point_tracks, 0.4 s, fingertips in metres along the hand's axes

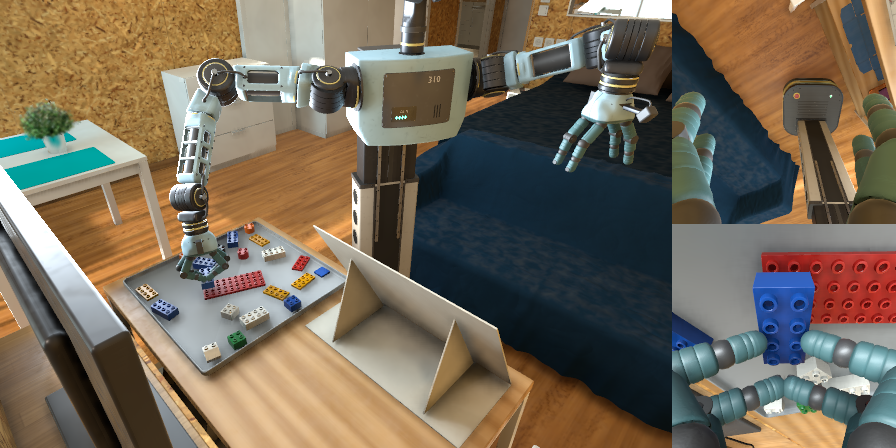R -326 147 1077, 11 95 28, 94 -19 29, 20, tips 19 -18 109, 19 18 109, -19 6 108, -19 -6 108. L 519 -132 853, 2 85 52, -97 14 -19, 112, tips 19 66 131, 19 -66 131, -19 -66 131, -19 66 131. Base. Camera 733, -2 -85 -52
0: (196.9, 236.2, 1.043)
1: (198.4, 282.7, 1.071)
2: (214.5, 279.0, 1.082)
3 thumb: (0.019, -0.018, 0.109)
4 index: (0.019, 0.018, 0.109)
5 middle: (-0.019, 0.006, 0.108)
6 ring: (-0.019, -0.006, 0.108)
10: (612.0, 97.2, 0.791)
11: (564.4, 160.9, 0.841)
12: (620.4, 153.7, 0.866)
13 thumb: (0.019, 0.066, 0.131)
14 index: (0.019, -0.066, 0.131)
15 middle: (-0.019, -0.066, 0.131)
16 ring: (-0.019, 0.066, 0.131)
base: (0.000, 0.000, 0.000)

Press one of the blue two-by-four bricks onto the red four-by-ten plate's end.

0: (197.7, 239.8, 1.049)
1: (202.2, 285.2, 1.079)
2: (212.3, 282.9, 1.087)
3 thumb: (0.019, -0.014, 0.107)
4 index: (0.019, 0.011, 0.105)
5 middle: (-0.019, 0.001, 0.106)
6 ring: (-0.019, -0.001, 0.106)
10: (612.1, 97.2, 0.791)
11: (564.4, 160.8, 0.841)
12: (620.4, 153.8, 0.866)
